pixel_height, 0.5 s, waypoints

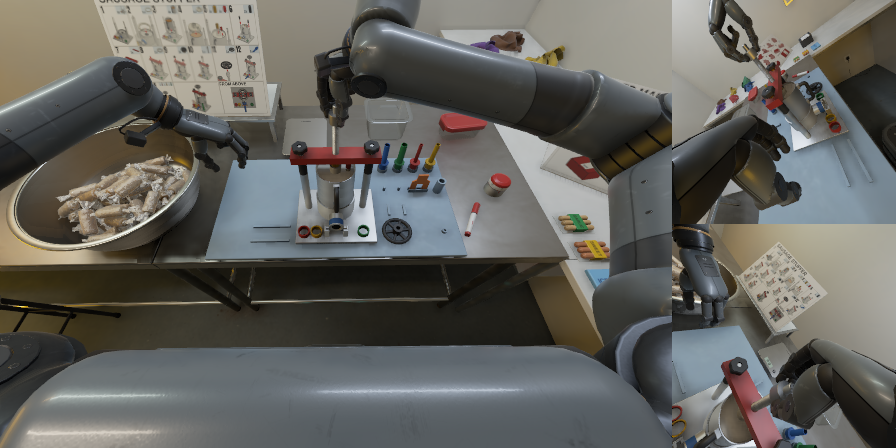R -2 304 450, 1 100 0, -48 0 88, 22, tips 16 27 123, 25 65 125, 6 65 125, -14 43 56. L -261 419 428, 0 100 0, -95 0 -32, 42, tips 17 -17 123, 26 -77 124, 6 -76 124, -13 -41 66. Base. Head 0 58. Camera 652, 0 85 52, 100 0 0

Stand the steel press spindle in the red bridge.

R334113347501548500503t500498500i500503500m500502500r500500500 L227163233500500500499t500500500i500500500m500500500r500500499 B500500500
